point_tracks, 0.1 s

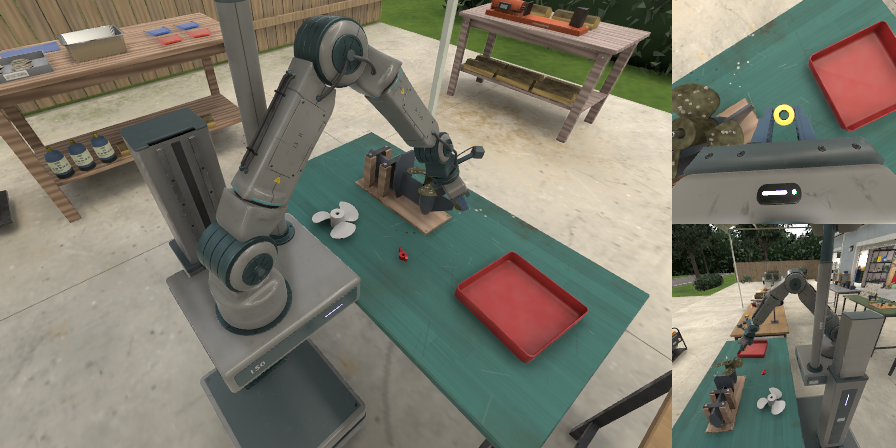R 344 -60 944, 53 52 67, 18 70 -69, 29. Base. Camera 1590, -1 -71 -71
0: (446.0, 174.3, 0.864)
1: (456.1, 195.4, 0.960)
2: (463.8, 206.9, 0.927)
base: (0.000, 0.000, 0.000)

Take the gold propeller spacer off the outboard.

0: (445.7, 194.0, 0.886)
1: (457.6, 214.5, 0.977)
2: (463.2, 225.6, 0.945)
